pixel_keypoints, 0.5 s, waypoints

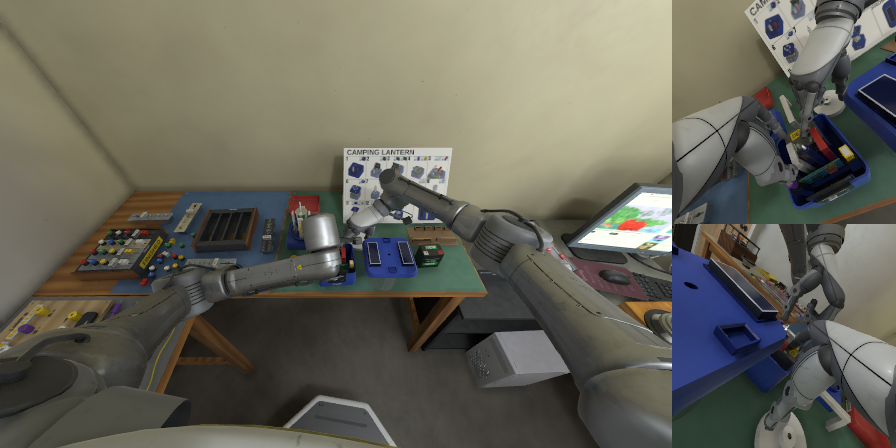R 61 74 782, -26 75 61, -88 9 -47, 75, tips 9 -11 133, 16 114 133, 6 47 80, -11 43 72. L -26 80 715, 0 69 72, 7 72 -69, 29, tips 13 -19 134, 16 -82 136, 7 -47 81, -11 -43 71. Base. Head 8 46. Camera 684, 0 -69 -72

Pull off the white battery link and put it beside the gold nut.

R527495507525530503507536516t500500500i502485504m500500500r500500501 L490504524491552517491531525t500500500i500500500m500501500r499500499 B500500500 E499501
